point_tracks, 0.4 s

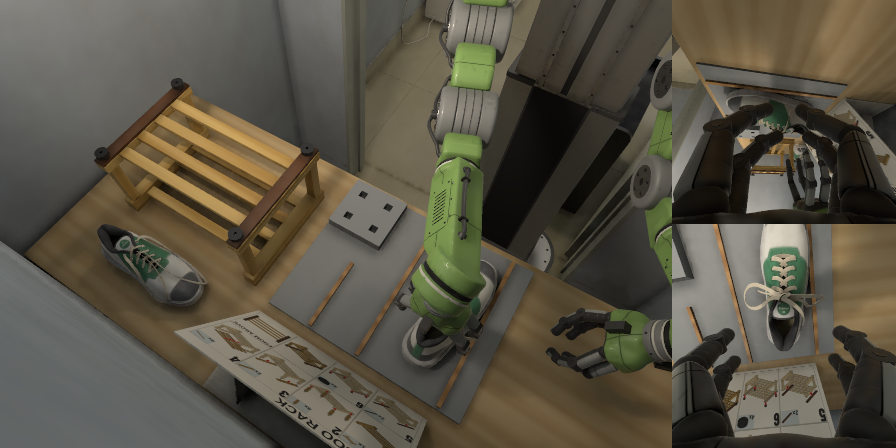R 181 170 862, 13 38 91, 76 55 -34, 110, tips 19 -63 147, 18 63 147, -18 63 147, -18 -63 147. L 400 204 840, -48 21 85, -41 80 -43, 23, tips 18 19 146, 18 -19 146, -18 -8 147, -18 31 147. Base. Camera 1024, -4 -49 -87
0: (440.6, 302.4, 0.752)
1: (406.7, 296.3, 0.884)
2: (467.1, 340.9, 0.840)
3: (0.019, -0.063, 0.147)
4: (0.018, 0.063, 0.147)
5: (-0.018, 0.063, 0.147)
6: (-0.018, -0.063, 0.147)
10: (633.2, 339.5, 0.738)
11: (561.3, 350.9, 0.831)
12: (566.4, 328.7, 0.849)
13: (0.018, 0.019, 0.146)
14: (0.018, -0.019, 0.146)
15: (-0.018, -0.008, 0.147)
16: (-0.018, 0.031, 0.147)
base: (0.000, 0.000, 0.000)

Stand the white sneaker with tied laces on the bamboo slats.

0: (439.6, 305.4, 0.771)
1: (406.5, 299.0, 0.902)
2: (465.6, 342.7, 0.858)
10: (633.0, 339.4, 0.738)
11: (561.1, 350.7, 0.831)
12: (566.2, 328.6, 0.849)
13: (0.018, 0.020, 0.146)
14: (0.018, -0.020, 0.146)
15: (-0.018, -0.007, 0.146)
16: (-0.018, 0.031, 0.146)
